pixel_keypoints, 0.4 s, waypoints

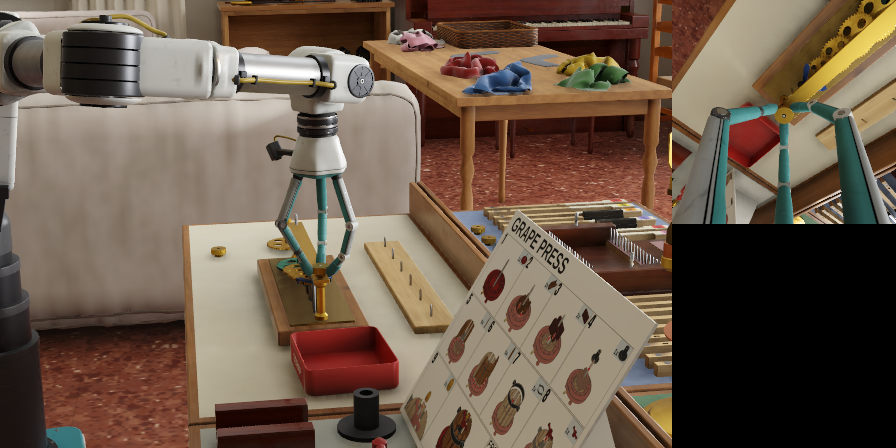R -24 64 1690, 1 97 26, 91 -12 41, 22, tips 0 -17 199, 15 8 200, -16 9 199. Camera 616, -2 -97 -26

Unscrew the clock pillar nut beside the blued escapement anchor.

R483446500472564501494559499t500499500i501500500m499500500
